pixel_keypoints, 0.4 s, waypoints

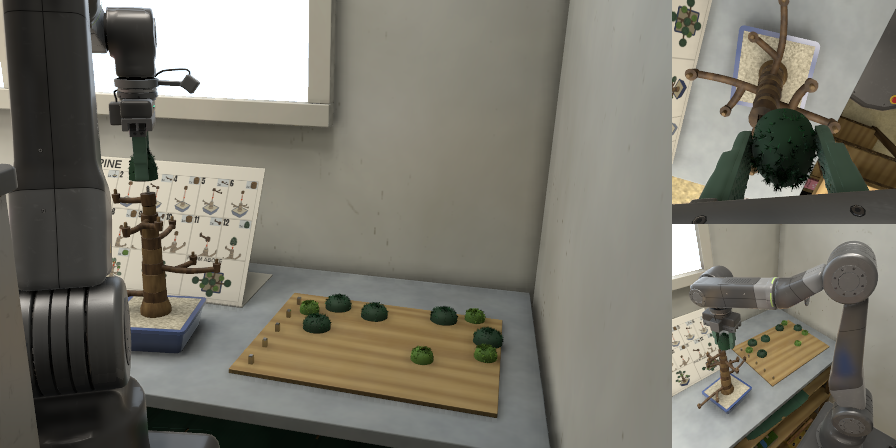R -328 -92 1075, -2 96 29, 22 28 -93, 47. Base. Camera 555, 2 -96 -29

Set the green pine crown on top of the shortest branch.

R306327522313426519310437527 B500500500
